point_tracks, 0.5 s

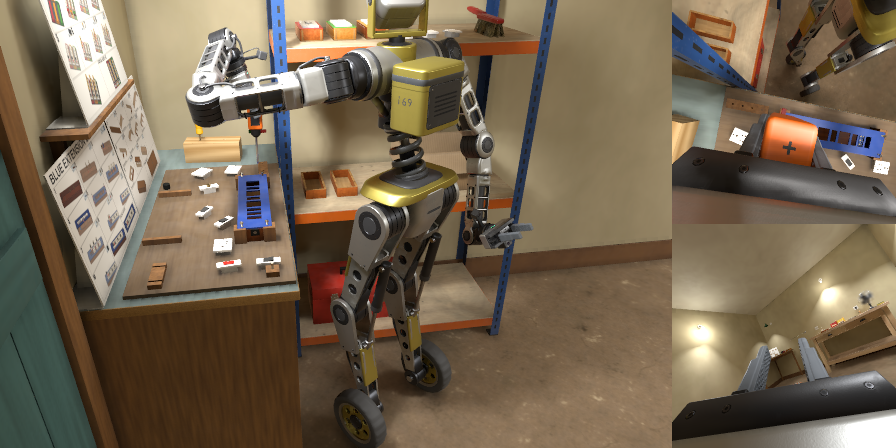R 536 21 1495, 43 -8 -90, -78 48 -41, 40. L -231 -326 1509, 36 80 48, 15 46 -87, 42. Base. Camera 1504, -1 -88 -47
0: (492.7, 232.9, 1.603)
1: (528.5, 225.2, 1.507)
2: (515.3, 235.4, 1.482)
10: (236.1, 71.5, 1.451)
11: (255.1, 113.3, 1.482)
12: (254.8, 107.4, 1.536)
base: (0.000, 0.000, 0.000)

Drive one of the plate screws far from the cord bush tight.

10: (238.9, 77.0, 1.443)
11: (257.5, 118.7, 1.475)
12: (258.6, 113.5, 1.521)
